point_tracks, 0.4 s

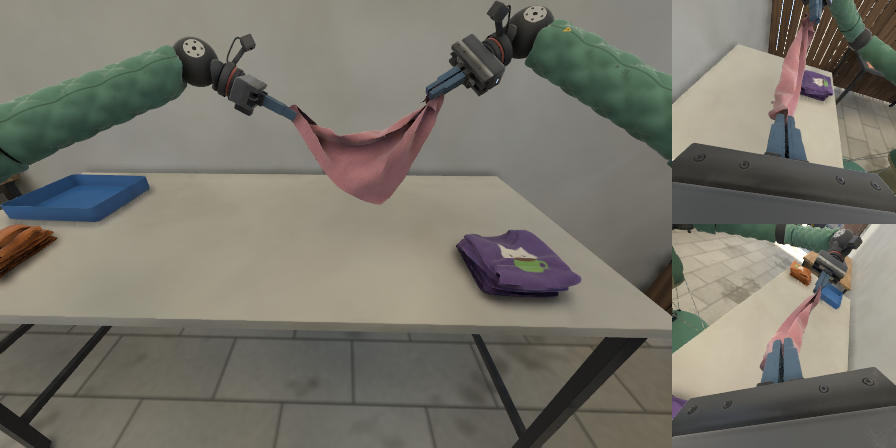R 206 -281 571, -86 50 12, -44 -84 31, 3. L -103 -250 614, 88 38 30, 6 53 -85, 2. Base. Camera 440, 0 -85 -53
0: (485.2, 57.2, 0.556)
1: (435.6, 93.6, 0.567)
2: (429.6, 86.1, 0.574)
10: (237.7, 84.8, 0.578)
11: (289.2, 113.9, 0.605)
12: (290.0, 112.1, 0.623)
base: (0.000, 0.000, 0.000)

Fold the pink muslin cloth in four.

0: (482.4, 88.1, 0.586)
1: (433.6, 117.1, 0.591)
2: (427.8, 110.6, 0.605)
10: (228.3, 42.0, 0.530)
11: (281.9, 81.5, 0.563)
12: (282.9, 80.7, 0.580)
